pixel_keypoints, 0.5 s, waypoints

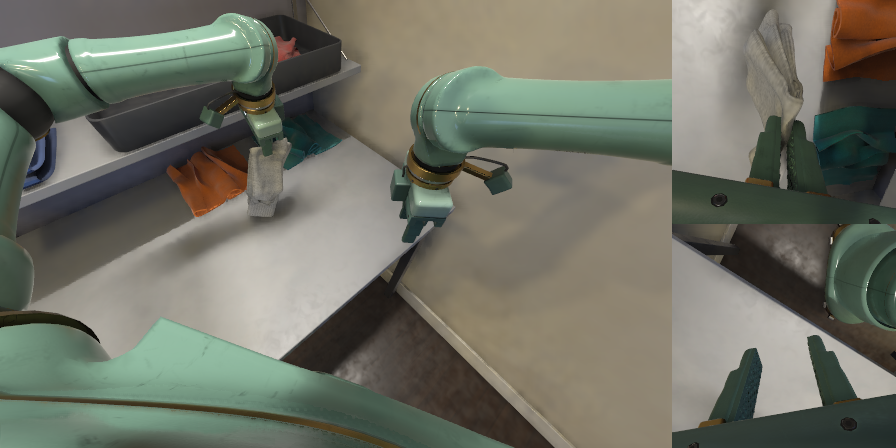R 127 1 430, 0 58 82, -7 81 -58, 41. L -156 -170 540, -13 38 91, -49 -82 28, 7. Base. Head 17 54. Camera 565, 0 -58 -81

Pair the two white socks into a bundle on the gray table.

R591424500 L475509608462500582465512602 B500500500
